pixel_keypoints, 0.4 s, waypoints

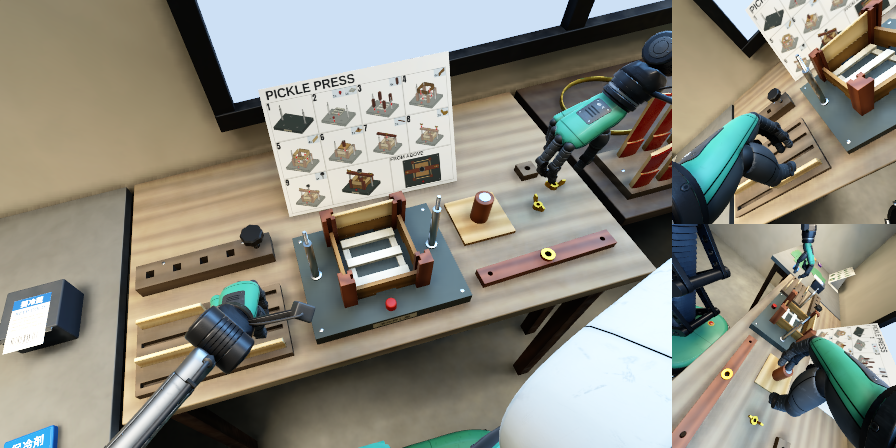R 419 -99 763, 9 58 81, -96 28 -9, 43, tips 15 18 125, 24 76 126, 6 76 126, -10 40 66, -22 39 60. L -129 168 714, 10 59 80, 25 77 -59, 20, tips 15 -29 125, 24 -64 126, 7 -64 126, -10 -40 66, -21 -39 60. Base. Camera 796, -10 -58 -81

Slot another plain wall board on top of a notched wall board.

R752341501t500500500l500500500 L406635582426689575422662568t500500500i500501500m500501500r500500499l500500500 B500500500
